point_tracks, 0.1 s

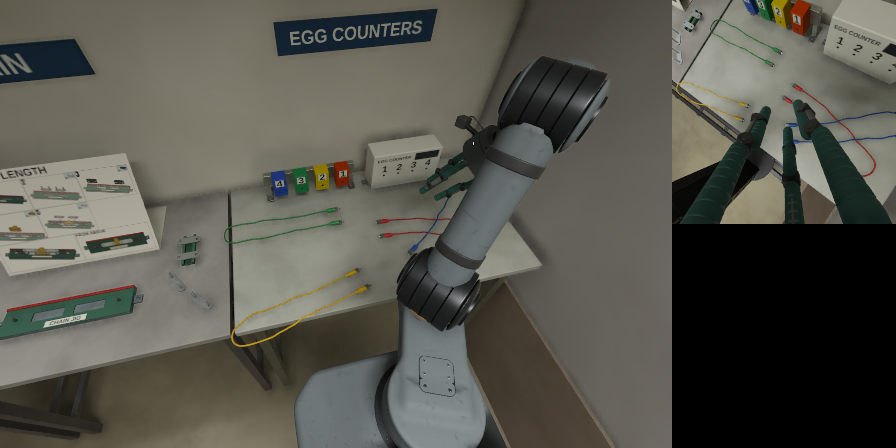R 246 -92 790, -48 35 81, 12 -88 45, 42. Base. Camera 809, 0 -63 -78
0: (470.4, 163.4, 0.693)
1: (431.6, 197.3, 0.776)
2: (431.2, 177.2, 0.803)
base: (0.000, 0.000, 0.000)

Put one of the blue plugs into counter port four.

0: (470.0, 167.5, 0.706)
1: (432.7, 201.5, 0.788)
2: (429.1, 180.7, 0.813)
